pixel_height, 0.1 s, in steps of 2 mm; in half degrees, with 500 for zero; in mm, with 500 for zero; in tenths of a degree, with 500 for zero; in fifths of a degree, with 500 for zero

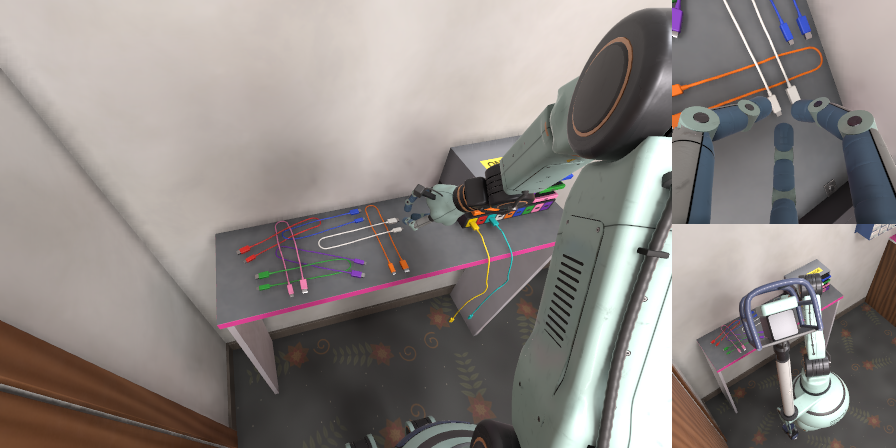R 191 573 512, -51 76 40, 55 -7 83, 18, tips 0 -21 146, 13 8 146, -13 7 147. Base. Head -15 50. Camera 1524, 0 77 64, 100 0 0

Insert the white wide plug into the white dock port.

R408213473508474488500t500500500i500500500m500500500
